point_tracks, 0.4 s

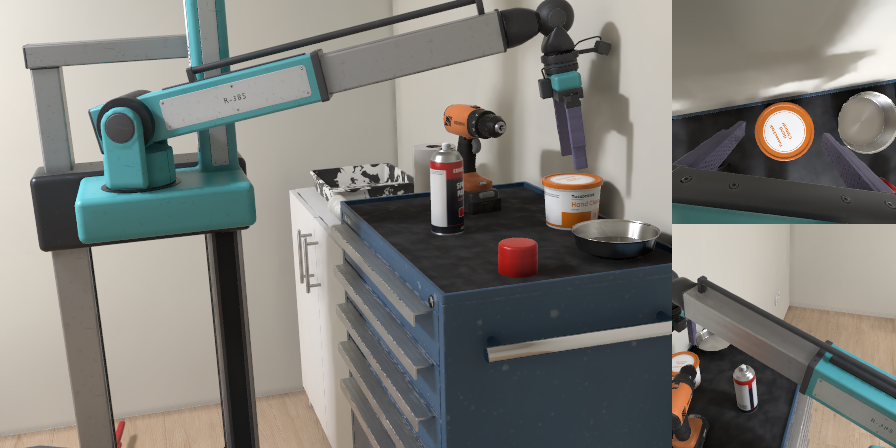R 464 -134 1687, 20 95 24, -8 26 -96, 128. Camera 470, -5 -96 -26
0: (564.0, 94.2, 1.658)
1: (565.8, 148.0, 1.758)
2: (579.9, 162.0, 1.615)

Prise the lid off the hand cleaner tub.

0: (563.6, 107.5, 1.662)
1: (565.5, 160.4, 1.762)
2: (579.5, 175.5, 1.620)
